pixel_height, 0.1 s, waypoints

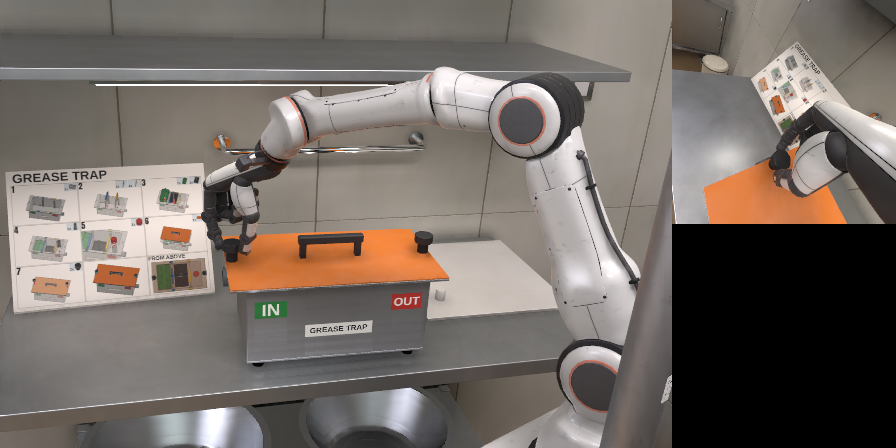R -171 539 1193, 0 100 0, -80 0 60, 15, tips 13 40 177, 28 91 178, 9 63 98, -14 59 88, -31 57 79. Base. Camera 761, 2 38 92, 100 -5 0

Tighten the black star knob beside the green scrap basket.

R230241223500502500486t511511497i495490497m500500498r500500499l500500500 B500500500
